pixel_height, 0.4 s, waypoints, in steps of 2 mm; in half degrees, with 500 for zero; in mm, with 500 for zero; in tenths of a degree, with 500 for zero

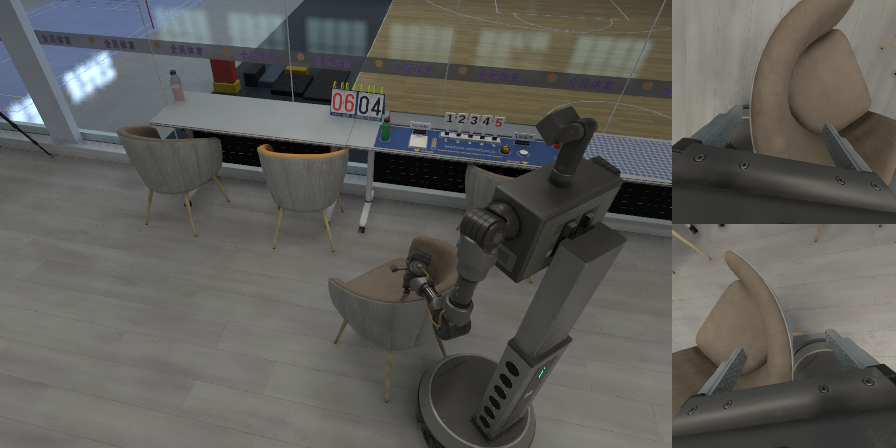R 619 1406 1409, -8 94 32, 99 11 -7, 110. L 285 1415 1173, -16 97 16, 26 -11 96, 110. Base. Camera 2269, 0 67 74, 100 0 0

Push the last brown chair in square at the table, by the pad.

R462263404482521510500 L398299397505490492500 B500500500
